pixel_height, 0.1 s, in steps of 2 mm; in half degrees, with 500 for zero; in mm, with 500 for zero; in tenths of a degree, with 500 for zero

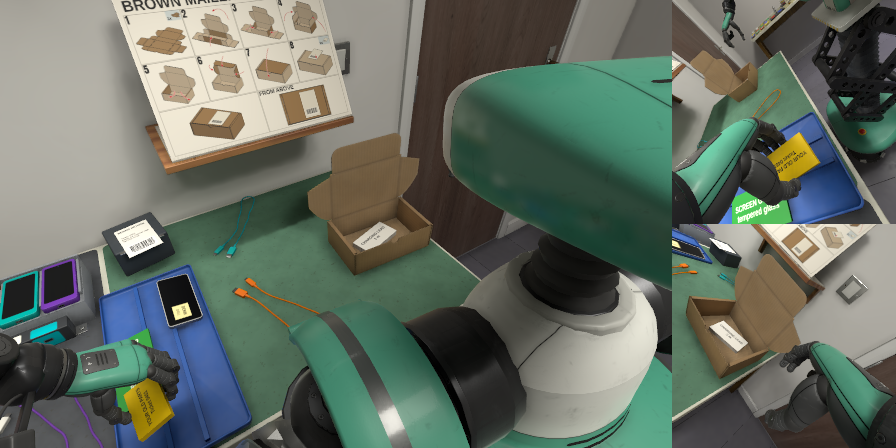R 306 478 738, -14 98 10, -83 -17 54, 66, tips 15 6 124, 24 87 126, 7 87 126, -10 40 66, -21 39 60. L -294 561 258, 4 100 0, -80 3 -60, 47, tips 16 -15 124, 21 -78 125, 4 -78 125, -12 -78 122, -28 -90 109. Base. Camera 1502, -1 64 77, 100 2 0

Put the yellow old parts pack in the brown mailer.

R469177512500500500501t500500500i500500500m500500500r500499500l499500499 L171371480498483500485t500490499i500505500m500504499r500502500l500500500 B500500500
